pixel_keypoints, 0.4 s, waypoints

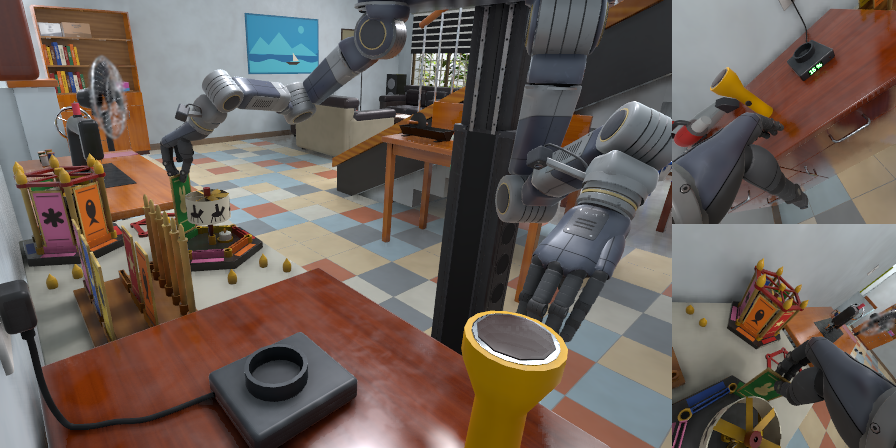R -374 -114 973, -9 92 39, -94 -21 26, 0, tips 15 39 124, 23 53 125, 5 53 126, -10 43 56, -22 42 51. L 264 111 508, -1 93 37, 78 -23 59, 96, tips 15 12 123, 21 -106 124, 4 -106 125, -13 -107 122, -28 -104 102. Base. Camera 1181, 1 -93 -37

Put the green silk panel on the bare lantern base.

R341353502347430502340428501t504514495i498493497m500493496r500499500l500500500 B500500500
